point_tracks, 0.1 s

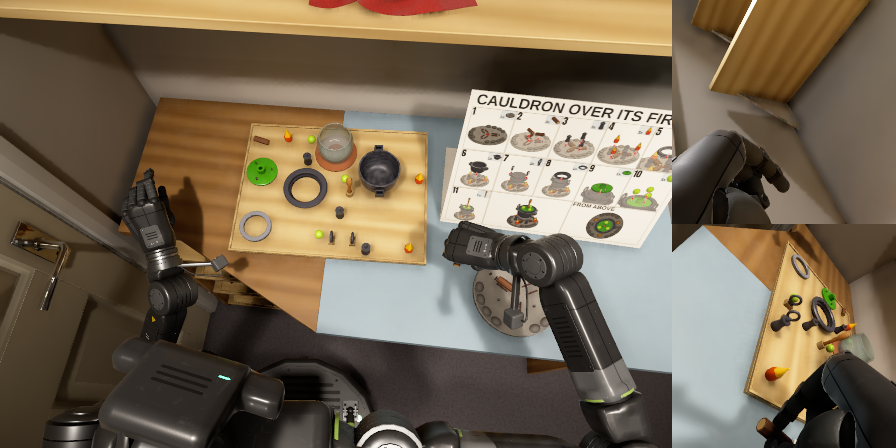R 242 64 878, 12 14 98, -94 -30 16, 1, tips 15 35 124, 16 57 126, 7 45 64, -10 43 57, -22 42 52. L -356 -81 883, -24 -78 58, 13 57 81, 22, tips 15 -21 124, 15 -72 125, 7 -43 74, -10 -40 66, -22 -39 60. Base. Camera 927, -4 -37 -93
0: (468.3, 250.8, 0.760)
1: (463.3, 257.3, 0.876)
2: (452.6, 254.0, 0.879)
3: (0.015, 0.035, 0.124)
4: (0.016, 0.057, 0.126)
5: (0.007, 0.045, 0.064)
6: (-0.010, 0.043, 0.057)
7: (-0.022, 0.042, 0.052)
10: (155.1, 229.5, 0.813)
11: (159.8, 188.6, 0.900)
12: (150.2, 174.9, 0.866)
13: (0.015, -0.021, 0.124)
14: (0.015, -0.072, 0.125)
15: (0.007, -0.043, 0.074)
16: (-0.010, -0.040, 0.066)
17: (-0.022, -0.039, 0.060)
base: (0.000, 0.000, 0.000)

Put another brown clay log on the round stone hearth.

0: (495.8, 269.0, 0.753)
1: (486.2, 273.4, 0.870)
2: (475.6, 270.6, 0.873)
3: (0.017, 0.047, 0.120)
4: (0.018, 0.046, 0.122)
5: (0.007, 0.045, 0.063)
6: (-0.010, 0.043, 0.056)
7: (-0.022, 0.042, 0.051)
10: (155.0, 229.6, 0.812)
11: (159.9, 188.9, 0.900)
12: (150.1, 175.0, 0.865)
13: (0.015, -0.022, 0.124)
16: (-0.010, -0.040, 0.065)
17: (-0.021, -0.039, 0.059)
